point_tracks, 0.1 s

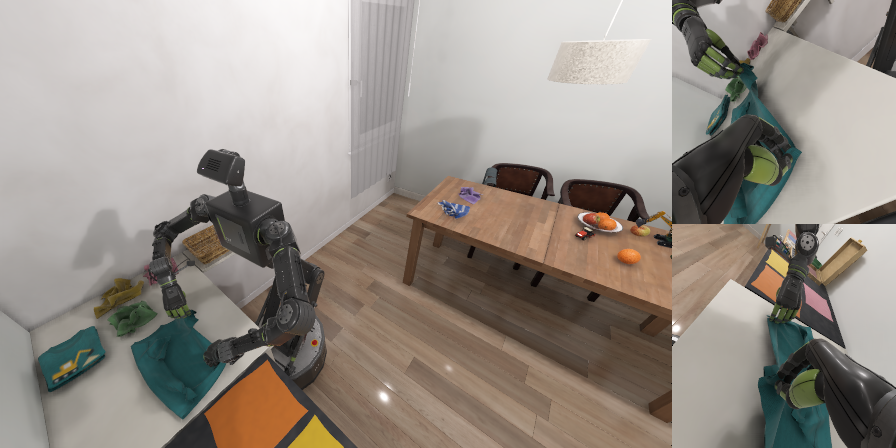R -633 374 1074, 4 83 56, 57 44 -69, 0, tips 16 42 122, 20 56 126, 5 54 124, -12 50 122, -28 52 109. L -442 536 993, -11 86 50, 77 39 -51, 0, tips 18 -46 120, 21 -61 125, 4 -59 125, -13 -55 121, -28 -56 109. Base. Camera 1774, -4 -81 -58
0: (174.9, 292.0, 1.007)
1: (185.7, 309.5, 1.081)
2: (186.5, 312.7, 1.067)
3: (0.016, 0.042, 0.122)
4: (0.020, 0.056, 0.126)
5: (0.005, 0.054, 0.124)
6: (-0.012, 0.050, 0.122)
7: (-0.028, 0.052, 0.109)
10: (218.7, 340.2, 0.933)
11: (223.9, 361.1, 0.988)
12: (221.1, 357.8, 0.998)
13: (0.018, -0.046, 0.120)
14: (0.021, -0.061, 0.125)
15: (0.004, -0.059, 0.125)
16: (-0.013, -0.055, 0.121)
17: (-0.028, -0.056, 0.109)
base: (0.000, 0.000, 0.000)

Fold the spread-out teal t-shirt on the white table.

0: (174.0, 292.3, 1.004)
1: (184.9, 309.7, 1.079)
2: (185.7, 312.9, 1.065)
3: (0.017, 0.052, 0.118)
4: (0.020, 0.046, 0.122)
5: (0.005, 0.051, 0.123)
10: (216.2, 339.7, 0.921)
11: (222.4, 360.3, 0.977)
12: (219.6, 357.0, 0.988)
13: (0.018, -0.061, 0.113)
14: (0.020, -0.045, 0.119)
15: (0.004, -0.053, 0.122)
17: (-0.028, -0.057, 0.109)
